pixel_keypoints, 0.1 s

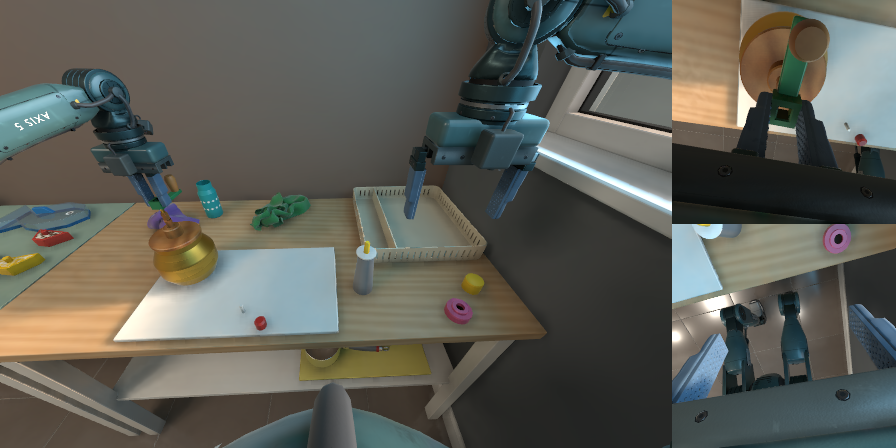R 165 -22 317, 0 80 60, 100 -1 1, 110. L -394 -53 495, -1 80 60, 100 2 -1, 23. Base. Camera 491, 0 -80 -60

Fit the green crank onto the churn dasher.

R649338500 L293385507328466506319466506 B500500500
